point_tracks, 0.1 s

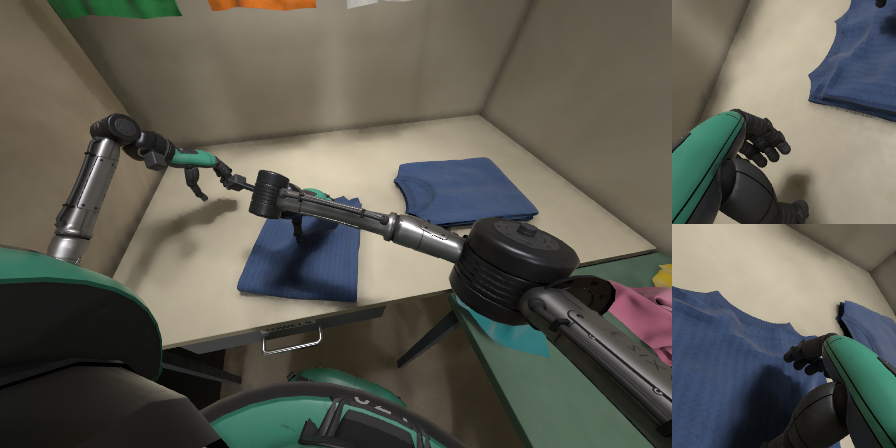R -63 -4 569, 4 62 78, 46 -71 54, 96, tips 15 -8 124, 21 103 125, 4 103 125, -12 103 122, -28 102 103. L -323 -91 602, 0 66 75, -69 54 -48, 50, tips 15 -14 124, 21 -79 125, 4 -79 125, -12 -80 121, -28 -82 109. Base. Head 17 46. Camera 1341, -2 -64 -77
0: (303.0, 186.2, 0.475)
1: (297.5, 238.5, 0.538)
2: (321.4, 206.5, 0.600)
3: (0.015, -0.008, 0.124)
4: (0.021, 0.103, 0.125)
5: (0.004, 0.103, 0.125)
6: (-0.012, 0.103, 0.122)
7: (-0.028, 0.102, 0.103)
10: (193.9, 148.9, 0.512)
11: (202.2, 195.7, 0.586)
12: (226.9, 183.4, 0.619)
13: (0.015, -0.014, 0.124)
14: (0.021, -0.079, 0.125)
15: (0.004, -0.079, 0.125)
16: (-0.012, -0.080, 0.121)
17: (-0.028, -0.082, 0.109)
base: (0.000, 0.000, 0.000)
head: (0.299, 0.798)

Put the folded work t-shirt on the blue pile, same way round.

0: (316.4, 174.8, 0.482)
1: (312.2, 227.8, 0.544)
2: (328.2, 197.6, 0.607)
3: (0.015, -0.004, 0.125)
4: (0.021, 0.100, 0.126)
5: (0.004, 0.101, 0.125)
6: (-0.012, 0.100, 0.122)
7: (-0.028, 0.101, 0.104)
10: (204.1, 148.1, 0.519)
11: (212.1, 195.2, 0.591)
12: (235.2, 181.2, 0.629)
14: (0.021, -0.080, 0.125)
15: (0.004, -0.080, 0.125)
16: (-0.012, -0.081, 0.121)
17: (-0.028, -0.083, 0.109)
head: (0.298, 0.798)
